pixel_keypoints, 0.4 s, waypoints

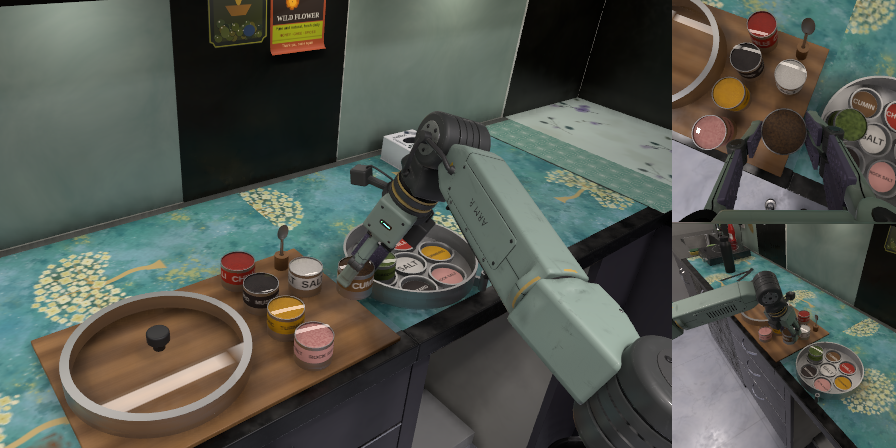R 33 60 879, -43 64 64, 50 -42 76, 53. Camera 1440, 7 -85 -51

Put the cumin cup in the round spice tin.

R577402654531488649549465635
